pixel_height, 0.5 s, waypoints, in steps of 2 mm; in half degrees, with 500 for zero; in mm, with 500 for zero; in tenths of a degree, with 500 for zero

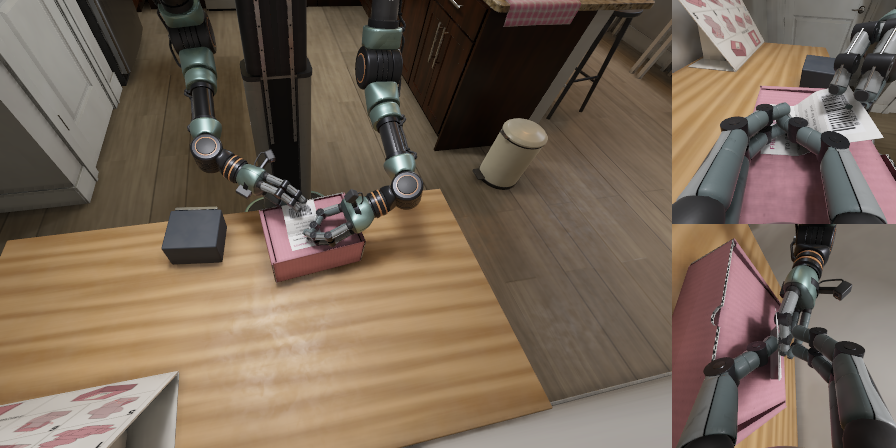R -52 592 477, 88 23 -41, 10 -94 -32, 14, tips 0 -14 144, 12 17 147, -12 16 147. L -18 616 417, -89 33 -30, -31 1 95, 0, tips 0 0 142, 12 -1 145, -12 -2 145. Base. Camera 1506, 5 81 59, 100 -6 0

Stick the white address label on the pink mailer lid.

R296204456500500500515t500487501i500501500m500502500 L310233443501500500500t500482488i500516491m500516492 B500500500
